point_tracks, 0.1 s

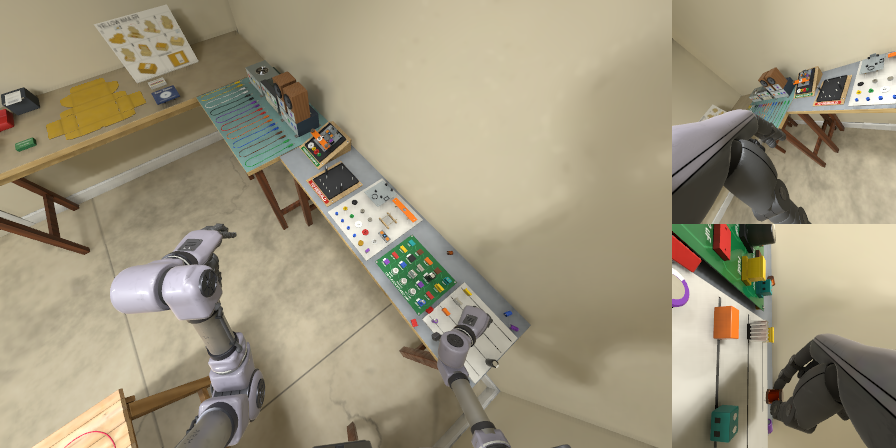R 512 346 799, 75 39 53, 30 -92 25, 4, tips 14 33 124, 22 60 125, 5 45 63, -12 43 56, -28 40 51. L -290 81 579, -7 38 92, -5 92 -38, 96, tips 15 12 123, 26 -105 124, 5 -106 125, -16 -106 122, -40 -102 103. Base. Head -6 64. Camera 930, 0 -43 -90
0: (463.5, 314.2, 0.735)
1: (478.0, 323.5, 0.796)
2: (478.9, 316.5, 0.802)
3: (0.014, 0.033, 0.124)
4: (0.022, 0.060, 0.125)
5: (0.005, 0.045, 0.063)
6: (-0.012, 0.043, 0.056)
7: (-0.028, 0.040, 0.051)
10: (200.2, 239.9, 0.468)
11: (217.1, 277.0, 0.557)
12: (228.1, 233.2, 0.601)
13: (0.015, 0.012, 0.123)
14: (0.026, -0.105, 0.124)
15: (0.005, -0.106, 0.125)
16: (-0.016, -0.106, 0.122)
17: (-0.040, -0.102, 0.103)
base: (0.000, 0.000, 0.000)
head: (-0.099, 1.122)

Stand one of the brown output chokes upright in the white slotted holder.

0: (460.9, 314.9, 0.749)
1: (475.6, 323.3, 0.811)
2: (476.4, 317.6, 0.816)
3: (0.017, 0.043, 0.121)
4: (0.021, 0.050, 0.122)
6: (-0.012, 0.042, 0.056)
7: (-0.027, 0.040, 0.051)
10: (200.2, 239.9, 0.468)
11: (217.1, 277.0, 0.557)
12: (228.2, 233.2, 0.601)
